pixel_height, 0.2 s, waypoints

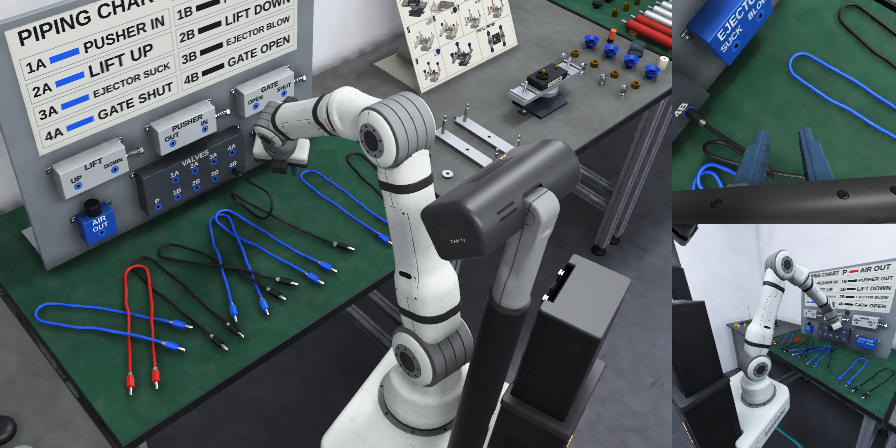R -64 1093 1307, 6 88 47, 99 1 -14, 28. Base. Camera 1222, 3 69 72, 100 -4 0

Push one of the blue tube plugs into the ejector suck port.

R299170132501536499500 B500500500
